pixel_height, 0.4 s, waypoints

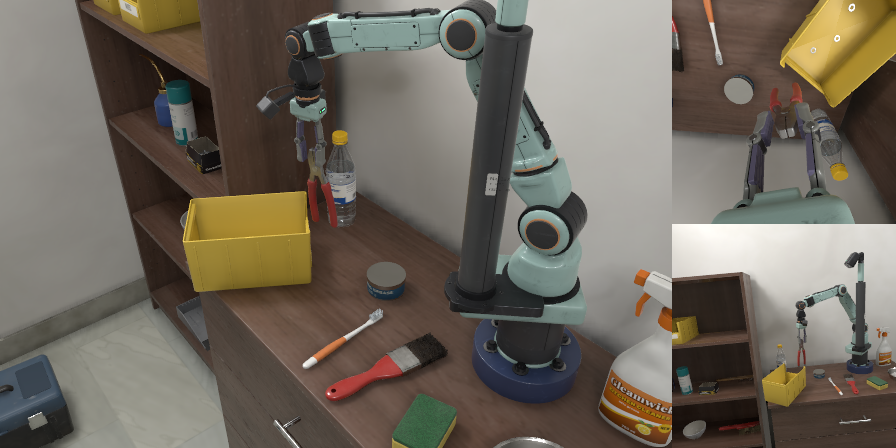R -56 523 969, 0 100 3, -86 -1 51, 24. Camera 804, -1 57 82, 100 2 0

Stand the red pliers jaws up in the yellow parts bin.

R276162268505438500476
